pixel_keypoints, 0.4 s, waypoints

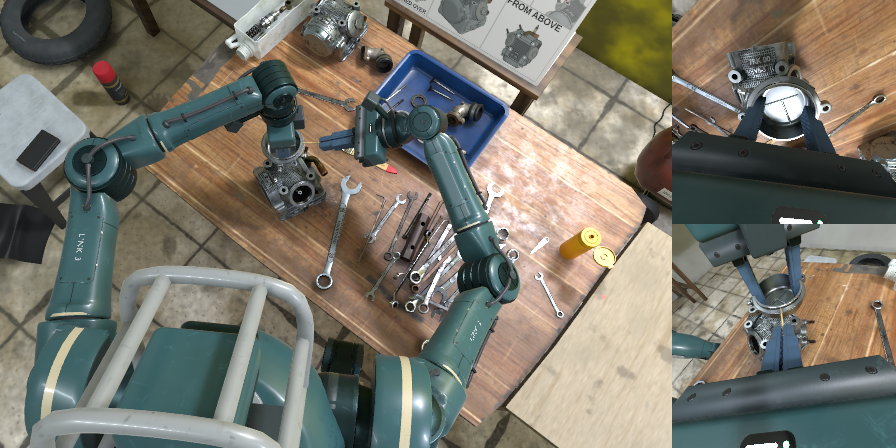R -19 -160 1033, -89 10 45, 4 -95 31, 1. L -106 -161 1039, -3 31 95, -14 -94 31, 47. Base. Camera 1098, 2 -31 -95

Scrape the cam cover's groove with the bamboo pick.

R544363501488385501489374500 L442331501431366495462389506 B500500500
